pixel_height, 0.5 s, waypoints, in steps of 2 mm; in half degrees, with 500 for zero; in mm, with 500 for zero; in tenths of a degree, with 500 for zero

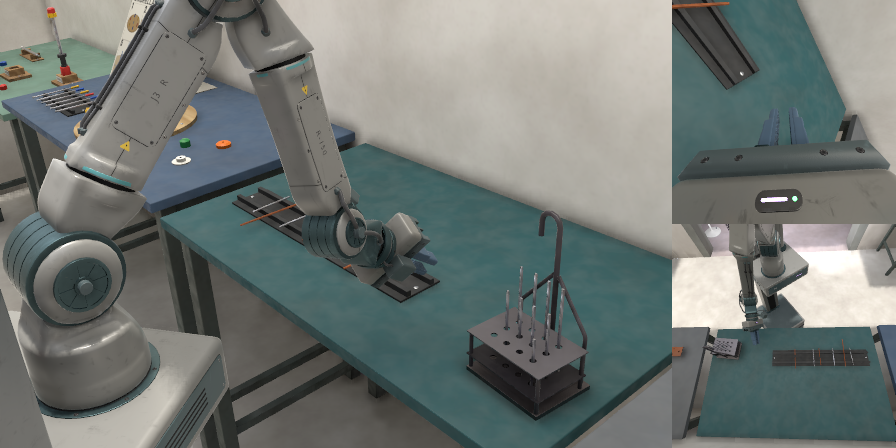R 97 602 1005, 59 59 56, 71 -70 -2, 13. Base. Camera 1522, -3 46 89, 100 7 0

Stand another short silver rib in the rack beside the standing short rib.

R387234457449442475500 B500500500
